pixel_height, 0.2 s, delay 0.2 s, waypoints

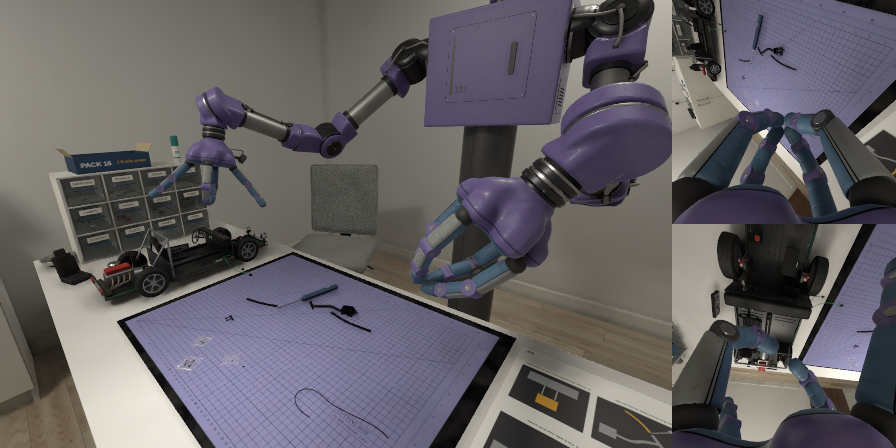R -365 206 850, -14 97 -21, 25 -17 -95, 27, tips 0 -23 163, 146 0 158, 0 23 163, -142 0 161. L 130 219 414, -62 74 25, 75 47 45, 8, tips 0 14 179, 13 0 179, 0 -14 178, -13 0 179. Camera 390, -1 31 95, 100 3 0

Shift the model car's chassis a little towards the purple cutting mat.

R193205188484547505499t500500500i500500500m500500500r496500496 L427275171500500500501t500500501i500500500m500500500r500500500
